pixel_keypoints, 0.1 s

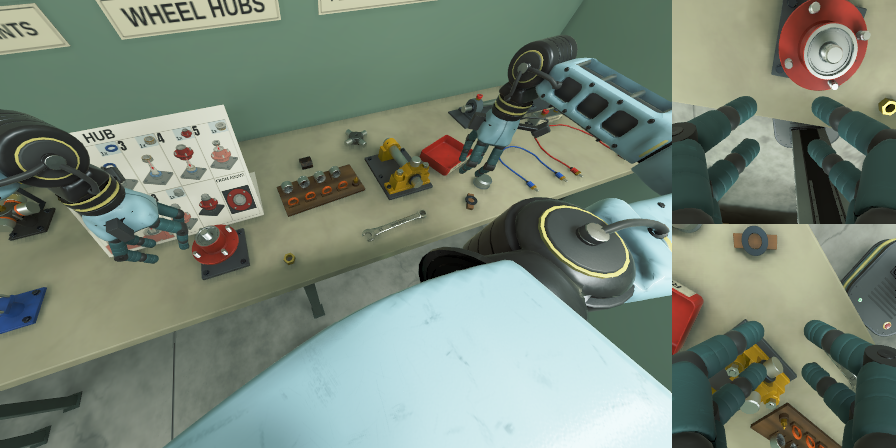R 337 -150 558, -1 54 84, -28 81 -52, 27, tips 18 -22 131, 19 22 131, -19 22 131, -19 -22 131. L -325 37 427, 0 53 85, 87 -43 26, 38, tips 19 27 131, 19 -27 131, -19 -27 131, -19 27 131. Base. Head -35 58. Camera 570, 0 -53 -85

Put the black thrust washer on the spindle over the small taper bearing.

R670374620640421595643437605t500500501i500500500m500500500r500500500 L277471501t500500500i500500500m500500500r500500500 B500500500 E500500
